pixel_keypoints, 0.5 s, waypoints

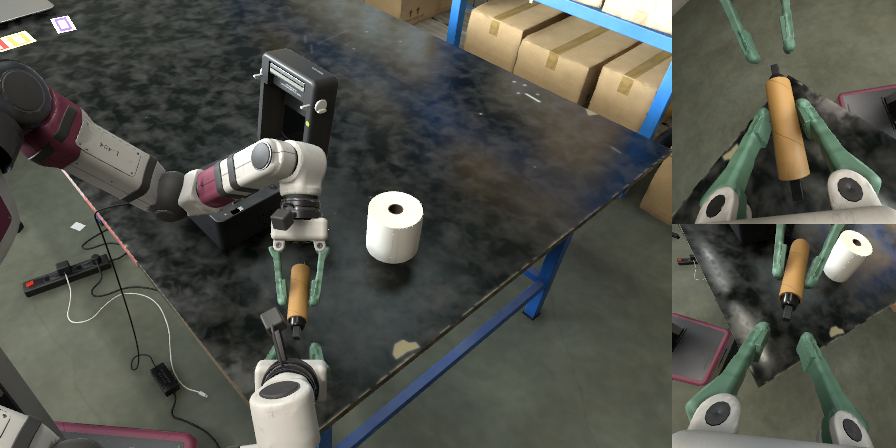R -56 188 804, -1 -7 100, 100 0 1, 36. L -58 113 882, -1 100 -7, -100 -1 0, 30. Camera 864, 1 -72 -70

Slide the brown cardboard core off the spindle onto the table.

R454711542445671536475671536 L463492500447606500476606500
